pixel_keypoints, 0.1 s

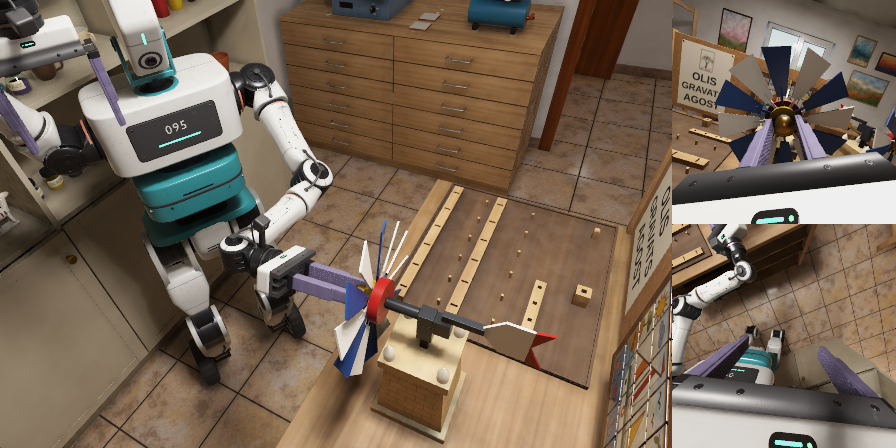R -432 -156 747, 8 72 69, -86 40 -32, 128. L 36 117 771, 89 23 -40, -45 27 -85, 41. Base. Camera 888, -8 -72 -69

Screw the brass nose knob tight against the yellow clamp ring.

L461572500514608508525592492
